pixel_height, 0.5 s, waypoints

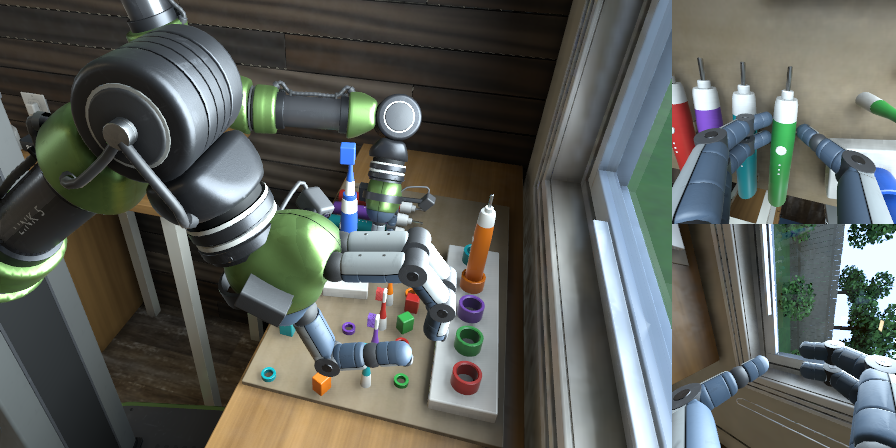R 68 282 243, 88 42 -20, 42 -90 -5, 29, tips 0 -24 129, 12 23 131, -12 23 131. L 89 593 744, 3 99 16, -27 17 -95, 26, tips 0 23 146, 12 -21 147, -12 -21 147. Base. Camera 623, 1 60 80, 100 -1 0

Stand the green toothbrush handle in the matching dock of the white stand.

R428340341500500500501t500500500i500500500m500500500 L380241029500500500479t500486496i500511498m500511497 B500500500
